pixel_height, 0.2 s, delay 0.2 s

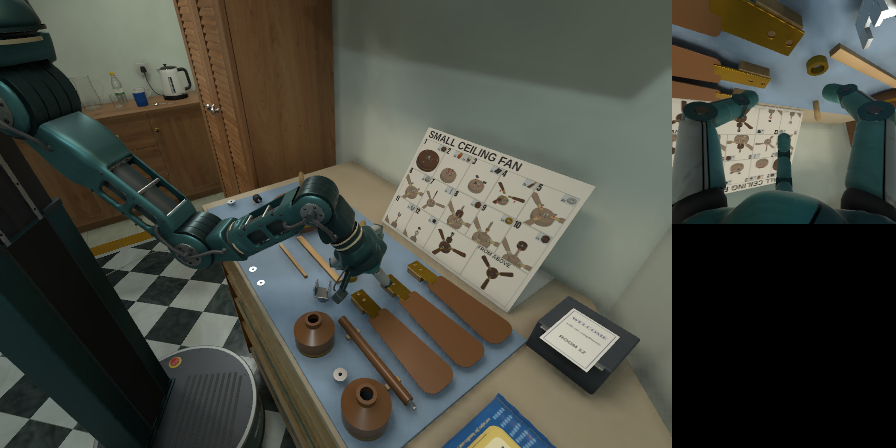R 64 471 517, 27 78 57, -56 -36 75, 78, tips 0 -43 152, 50 29 153, -36 21 152. Base. Camera 566, -1 58 81, 100 2 0

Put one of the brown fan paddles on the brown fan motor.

R390298076452457500501t500500500i500500500m500500500 B500500500
